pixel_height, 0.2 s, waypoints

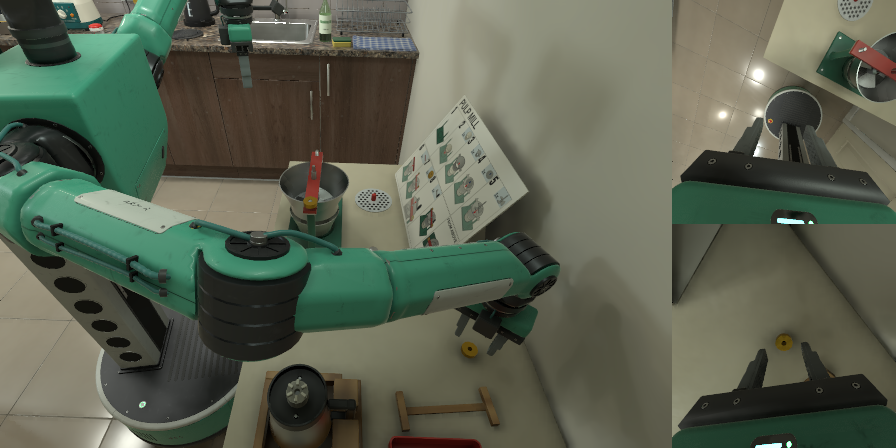R 269 570 308, 0 100 0, 80 0 -60, 50. L -214 312 855, -1 100 -1, 24 -1 -97, 60. Base. Camera 624, 1 68 73, 100 -2 0

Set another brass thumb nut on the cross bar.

R475338051 L246076312 B500500500
